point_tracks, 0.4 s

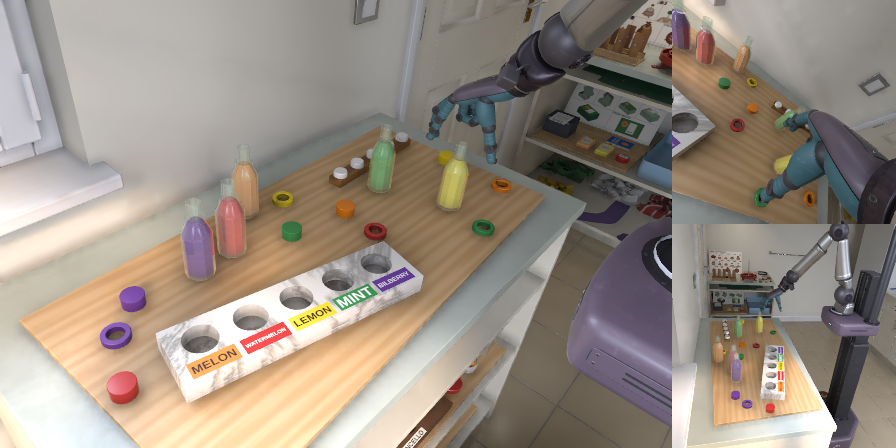R 216 -137 923, -7 80 60, -73 -45 51, 96, tips 15 -12 123, 23 105 124, 6 106 125, -10 40 70, -21 39 62. Base. Camera 1491, 7 -80 -60
0: (476.5, 76.2, 0.851)
1: (490.5, 156.2, 0.893)
2: (432.8, 131.1, 0.952)
3: (0.015, -0.012, 0.123)
4: (0.023, 0.105, 0.124)
5: (0.006, 0.106, 0.125)
6: (-0.010, 0.040, 0.070)
7: (-0.021, 0.039, 0.062)
base: (0.000, 0.000, 0.000)

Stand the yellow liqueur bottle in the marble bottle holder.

0: (480.9, 60.1, 0.861)
1: (485.4, 136.9, 0.910)
2: (445.7, 118.9, 0.956)
3: (0.015, 0.009, 0.124)
4: (0.024, 0.082, 0.126)
5: (0.006, 0.085, 0.125)
6: (-0.010, 0.041, 0.066)
7: (-0.021, 0.039, 0.060)
